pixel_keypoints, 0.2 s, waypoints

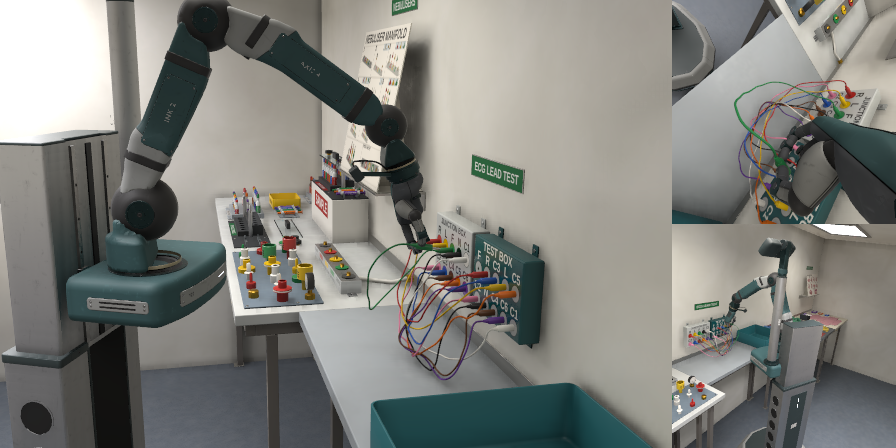R 163 47 1257, 36 85 -39, 12 37 92, 0, tips 17 36 106, 23 56 108, 6 46 62. Base. Camera 575, 0 -98 -22

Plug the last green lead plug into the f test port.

R569460519597536523596540519t503516491i499484488m500499501
